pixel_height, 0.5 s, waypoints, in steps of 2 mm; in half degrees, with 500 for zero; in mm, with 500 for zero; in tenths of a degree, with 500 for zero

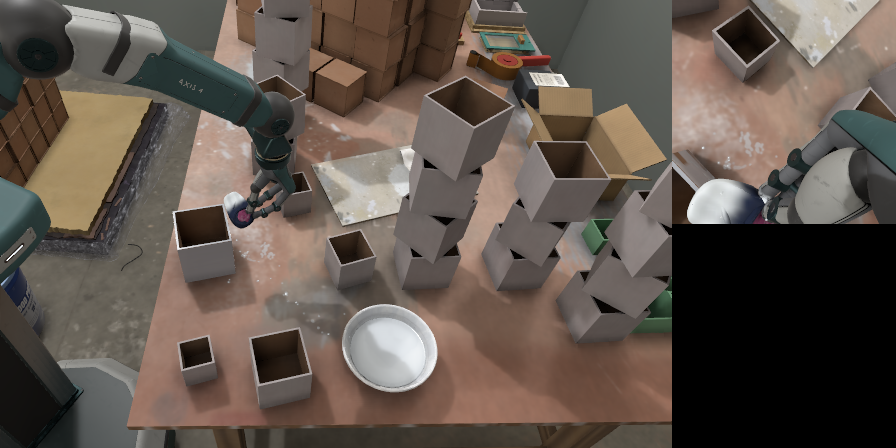R -105 747 703, -56 80 -24, 73 60 31, 0, tips 12 36 124, 23 45 124, 5 49 126. Base. Camera 1709, 6 74 67, 100 -8 0

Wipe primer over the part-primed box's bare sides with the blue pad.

R249213446500521500500t505517494i496492497m500493496 B500500500
